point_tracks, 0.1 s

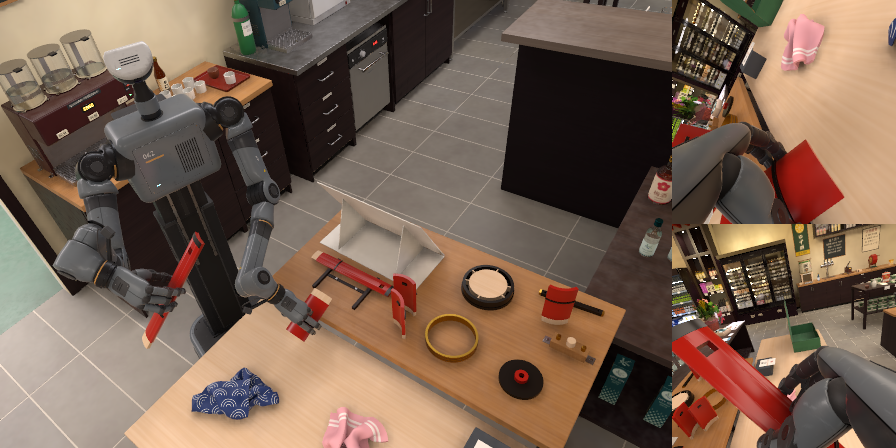R -385 151 1224, 68 14 72, 57 52 -64, 23, tips 21 16 126, 26 70 127, 6 39 103, -15 69 123. L -102 309 1634, 31 44 84, -77 -40 49, 75, tips 17 0 124, 28 -92 125, 6 -92 124, -14 -43 56. Base. Camera 1361, -12 -72 -68
0: (123.2, 284.1, 1.137)
1: (169.3, 281.6, 1.237)
2: (175.9, 292.4, 1.210)
3: (0.021, 0.016, 0.126)
4: (0.026, 0.070, 0.127)
5: (0.006, 0.039, 0.103)
6: (-0.015, 0.069, 0.123)
10: (288.2, 309.2, 1.533)
11: (291.8, 313.4, 1.657)
12: (314.1, 328.3, 1.610)
13: (0.017, 0.000, 0.124)
14: (0.028, -0.092, 0.125)
15: (0.006, -0.092, 0.124)
16: (-0.014, -0.043, 0.056)
base: (0.000, 0.000, 0.000)

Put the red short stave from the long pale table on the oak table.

0: (123.8, 283.8, 1.137)
1: (171.0, 283.1, 1.233)
2: (175.3, 290.2, 1.215)
3: (0.020, 0.031, 0.124)
4: (0.025, 0.061, 0.126)
5: (0.006, 0.042, 0.105)
6: (-0.014, 0.063, 0.122)
10: (300.3, 304.7, 1.521)
11: (300.5, 312.1, 1.640)
12: (319.2, 326.4, 1.604)
13: (0.017, -0.009, 0.125)
14: (0.028, -0.087, 0.125)
15: (0.006, -0.090, 0.125)
16: (-0.013, -0.043, 0.056)
